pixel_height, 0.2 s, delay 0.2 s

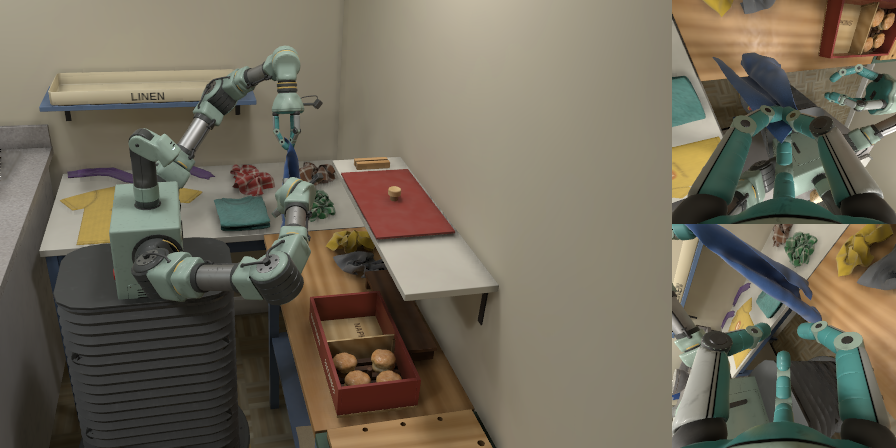R -96 851 1650, -14 51 85, 23 85 -48, 36, tips 0 -26 147, 23 13 146, -23 13 147. L -105 747 1822, 8 94 -34, 66 -31 -68, 0, tips 0 4 148, 6 -4 148, -8 -4 149. Base. Camera 1156, 2 49 87, 100 -4 0

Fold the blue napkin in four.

R286209280511521532499t500499500i500500500m500500500 L289143409501500500534t500476484i470518475m531518475
